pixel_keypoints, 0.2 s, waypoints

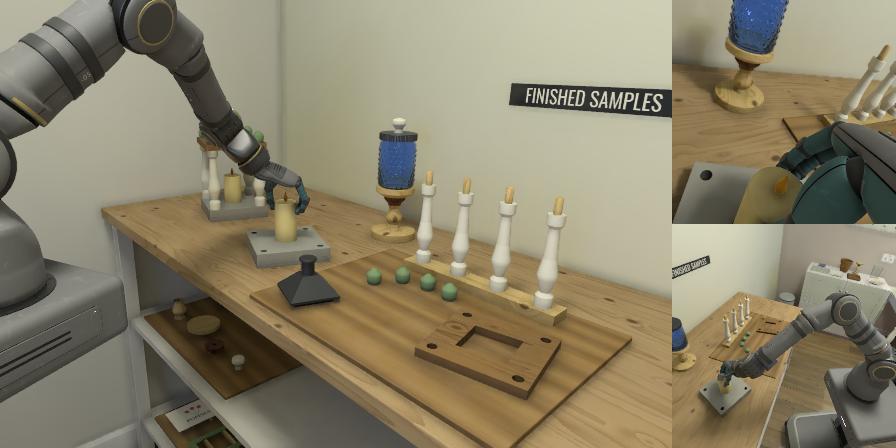R -99 -37 1030, 2 75 66, 99 9 -13, 39, tips 11 8 104, 17 60 105, 3 61 105. Base. Camera 1199, 2 -95 -30

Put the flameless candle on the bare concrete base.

R446408503441477502461481504t501510499i500493498m500497499
